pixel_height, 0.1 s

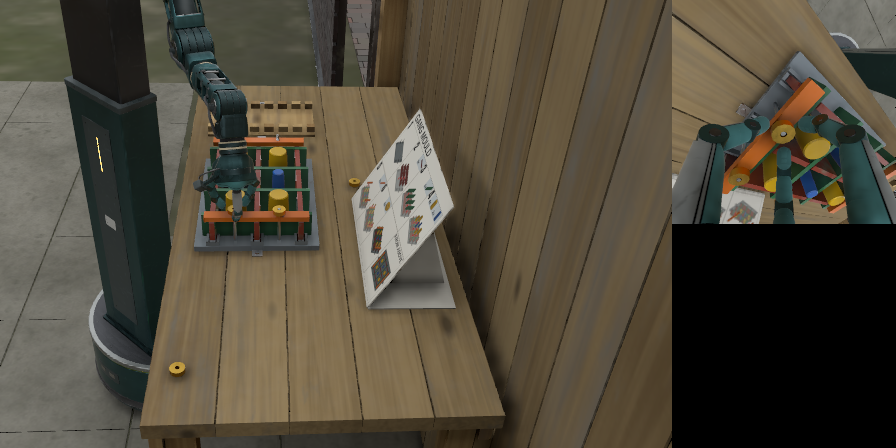R -188 944 1384, -5 98 21, -24 -21 95, 40, tips 0 -29 152, 25 14 152, -25 14 152. Base. Camera 1054, 3 58 82, 100 -5 0

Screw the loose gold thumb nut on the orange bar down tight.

R233205110500499500501t500500500i500500500m500500500 B500500500
